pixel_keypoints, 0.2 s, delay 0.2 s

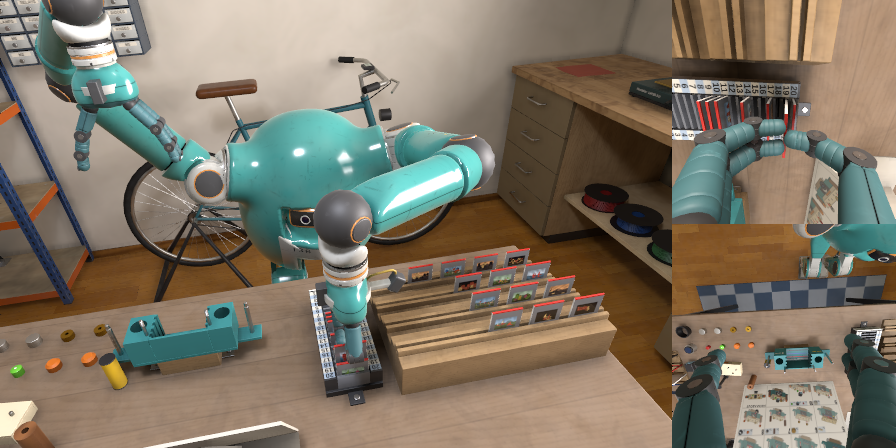R -341 -112 703, 6 83 55, 98 -14 10, 126, tips 0 -75 146, 12 74 147, -12 74 147. L 21 188 650, 6 83 55, 16 54 -83, 0, tips 0 9 129, 12 -6 130, -12 -6 130. Base. Camera 598, -6 -83 -55

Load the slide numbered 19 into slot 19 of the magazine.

L511607513t500491493i500508495m500509495 B500500500
